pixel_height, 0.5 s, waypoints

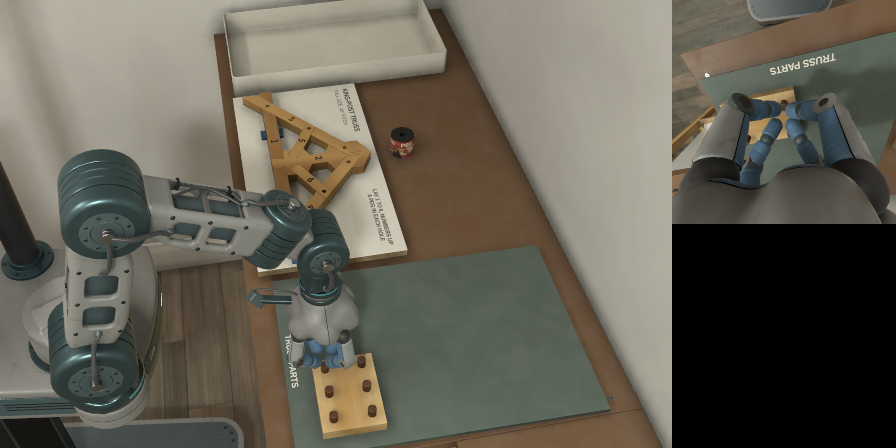R -36 1037 690, 0 100 0, 75 0 67, 14, tips 0 -17 156, 16 0 154, 0 16 154, -16 0 155. Base. Camera 1115, -1 73 68, 100 2 0

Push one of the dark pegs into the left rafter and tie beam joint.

R323353075500500500509t500496502i505500503m500506503r495500503 B500500500
